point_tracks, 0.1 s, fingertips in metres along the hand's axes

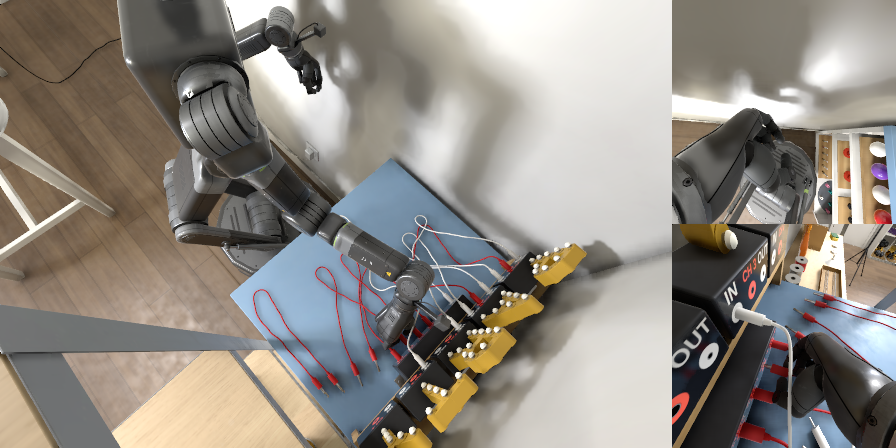R 174 300 881, 35 51 78, -77 63 -6, 6, tips 17 31 106, 18 61 107, 6 43 74, -10 40 64, -22 39 59. L -62 -405 1038, 19 84 51, -31 55 -78, 8, tips 18 -31 106, 18 -63 108, 7 -44 74, -10 -41 66, -21 -39 60. Base. Camera 940, 3 -35 -94
0: (390.5, 323.6, 0.787)
1: (404.5, 332.9, 0.882)
2: (396.9, 339.3, 0.880)
3 thumb: (0.017, 0.031, 0.106)
4 index: (0.018, 0.061, 0.107)
5 middle: (0.006, 0.043, 0.074)
6 ring: (-0.010, 0.040, 0.064)
7 little: (-0.022, 0.039, 0.059)
10: (306.0, 50.9, 0.976)
11: (313.6, 94.3, 1.027)
12: (316.7, 92.2, 1.049)
13 thumb: (0.018, -0.031, 0.106)
14 index: (0.018, -0.063, 0.108)
15 middle: (0.007, -0.044, 0.074)
16 ring: (-0.010, -0.041, 0.066)
17 little: (-0.021, -0.039, 0.060)
base: (0.000, 0.000, 0.000)

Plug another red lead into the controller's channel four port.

0: (389.8, 324.5, 0.787)
1: (403.9, 333.4, 0.882)
2: (396.4, 340.0, 0.880)
3 thumb: (0.018, 0.032, 0.106)
4 index: (0.017, 0.064, 0.108)
5 middle: (0.006, 0.043, 0.075)
6 ring: (-0.010, 0.040, 0.066)
7 little: (-0.021, 0.039, 0.059)
10: (305.9, 50.9, 0.976)
11: (313.5, 94.3, 1.027)
12: (316.6, 92.1, 1.049)
14 index: (0.018, -0.064, 0.108)
15 middle: (0.007, -0.043, 0.074)
16 ring: (-0.010, -0.040, 0.065)
